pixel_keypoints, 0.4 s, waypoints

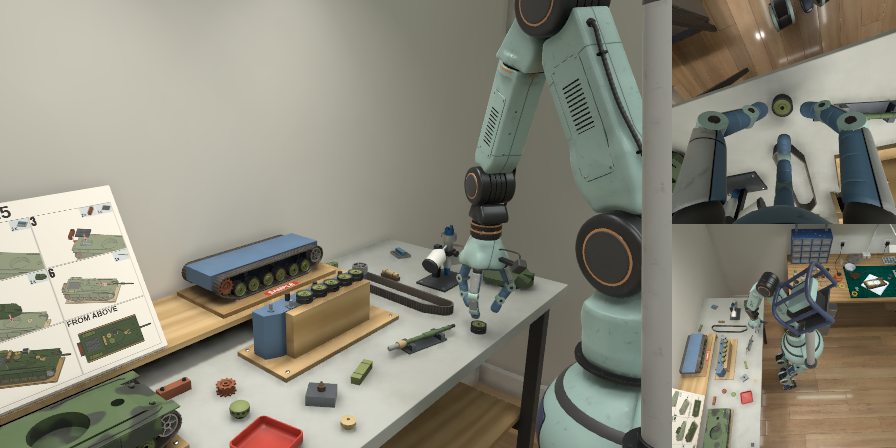R 293 166 1097, 1 96 28, -100 0 1, 43, tips 0 -30 147, 26 15 147, -26 15 146. Base. Camera 530, 0 -96 -28

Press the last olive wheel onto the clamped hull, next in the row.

R645555509654636509627636509t500505500i495497500m504498500 B500500500
